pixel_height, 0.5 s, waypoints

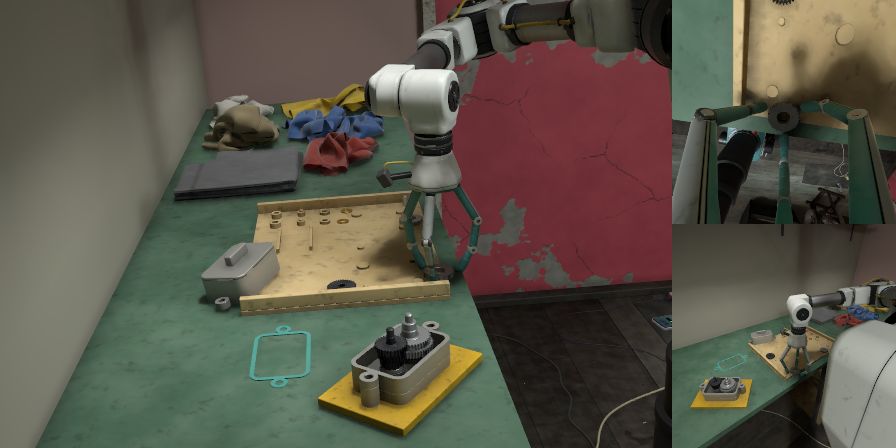R 124 587 1248, 1 100 0, 33 0 95, 58, tips 0 -35 199, 31 18 199, -31 18 199. Base. Camera 608, -3 37 93, 100 8 0

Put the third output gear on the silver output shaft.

R437268020500500500490t500505500i496498500m504497500 B500500500
